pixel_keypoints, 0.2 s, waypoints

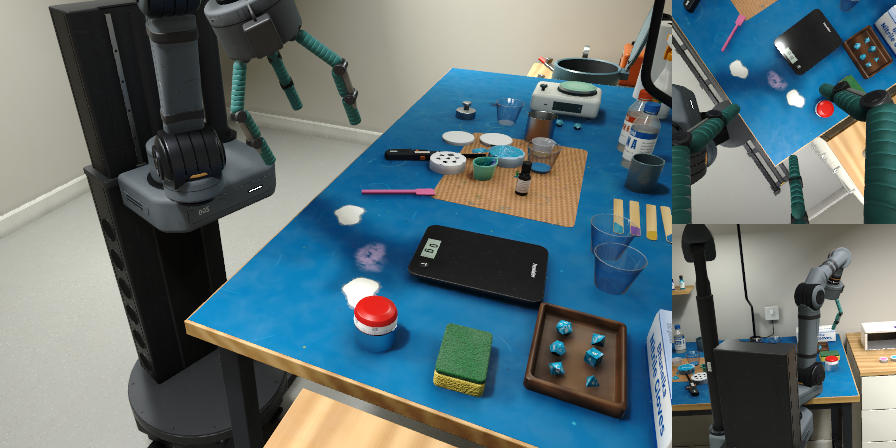R -39 -130 714, 34 69 64, 91 -7 -42, 128. Base. Camera 543, 0 -85 -53

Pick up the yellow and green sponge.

R491289499458423465559410500 B500500500
